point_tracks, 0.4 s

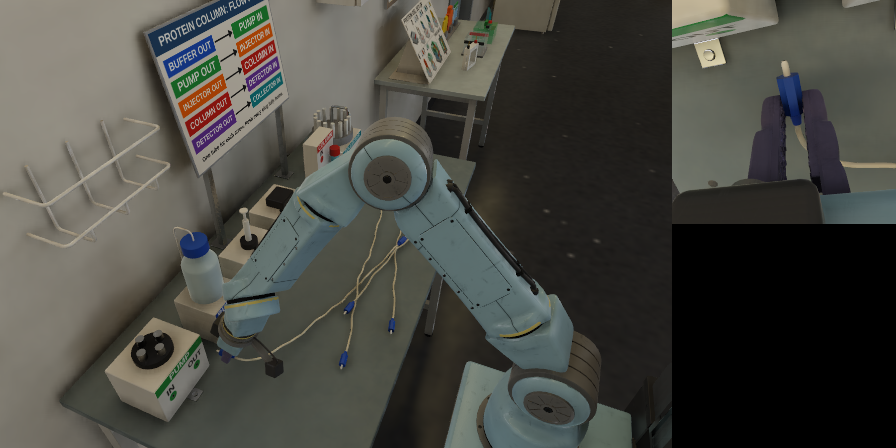R -202 245 893, -34 66 67, 39 -55 74, 12. Base. Camera 821, -2 -77 -64
0: (240.6, 320.6, 0.812)
1: (222.4, 360.3, 0.881)
2: (231.8, 347.5, 0.904)
base: (0.000, 0.000, 0.000)

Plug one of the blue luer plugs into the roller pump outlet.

0: (229.2, 333.7, 0.800)
1: (213.4, 370.3, 0.873)
2: (219.6, 362.0, 0.888)
